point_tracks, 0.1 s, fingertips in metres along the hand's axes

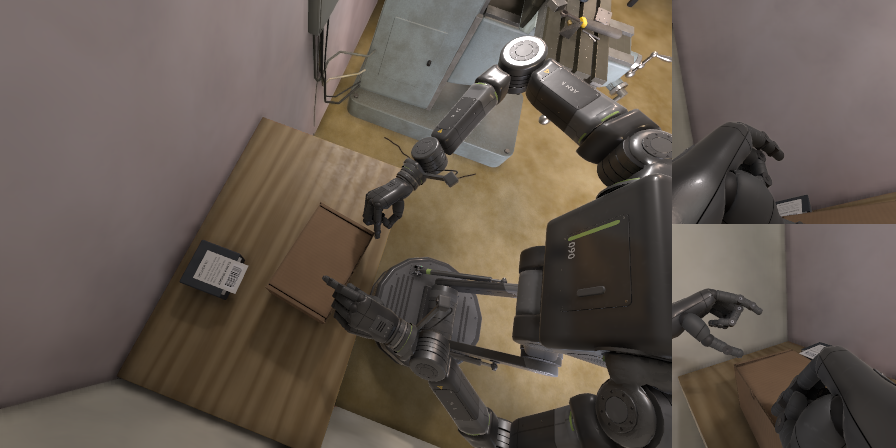R 103 23 742, -19 91 38, -88 1 -47, 0, tips 21 44 81, 17 49 125, 6 44 74, -10 41 66, -22 38 59. L 10 128 644, -63 -42 66, 57 33 75, 49, tips 15 -4 125, 15 -92 126, 6 -44 75, -10 -40 66, -21 -39 60. Base. Camera 869, 10 -33 -94
0: (389.6, 185.5, 0.697)
1: (380.4, 232.4, 0.747)
2: (373.7, 232.6, 0.738)
3 thumb: (0.021, 0.044, 0.081)
4 index: (0.017, 0.049, 0.125)
5 middle: (0.006, 0.044, 0.074)
6 ring: (-0.010, 0.041, 0.066)
7 little: (-0.022, 0.038, 0.059)
10: (380.9, 319.1, 0.565)
11: (348.4, 286.4, 0.670)
12: (330.2, 280.7, 0.618)
13 thumb: (0.015, -0.004, 0.125)
14 index: (0.015, -0.092, 0.126)
15 middle: (0.006, -0.044, 0.075)
16 ring: (-0.010, -0.040, 0.066)
17 little: (-0.021, -0.039, 0.060)
base: (0.000, 0.000, 0.000)

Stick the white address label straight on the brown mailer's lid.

0: (389.0, 185.7, 0.697)
1: (379.9, 232.5, 0.747)
2: (373.2, 232.7, 0.738)
3 thumb: (0.021, 0.044, 0.080)
4 index: (0.017, 0.048, 0.125)
5 middle: (0.007, 0.044, 0.075)
10: (346.6, 314.2, 0.569)
11: (321.2, 286.5, 0.677)
12: (303.5, 278.7, 0.637)
13 thumb: (0.015, -0.013, 0.124)
14 index: (0.015, -0.082, 0.125)
15 middle: (0.006, -0.043, 0.075)
16 ring: (-0.010, -0.041, 0.066)
